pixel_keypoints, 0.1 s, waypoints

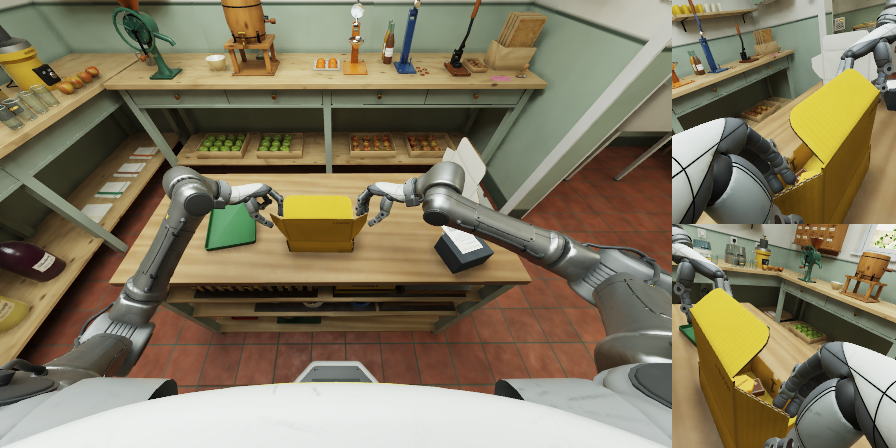R 90 -21 660, -38 69 62, -59 -69 41, 29, tips 15 28 134, 25 73 135, 7 74 135, -12 74 131. L -177 -18 654, 39 67 63, -55 72 -43, 30, tips 15 -28 134, 26 -74 135, 7 -74 136, -11 -43 71. Base. Head 0 52. Camera 1475, 0 -61 -79

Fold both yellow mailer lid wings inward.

R554441501537499494526476510t498493500i500507500m500507500r500507500 L410442500432501493443477510t498507500i500493500m500493500r500500500 B500500500 E500499
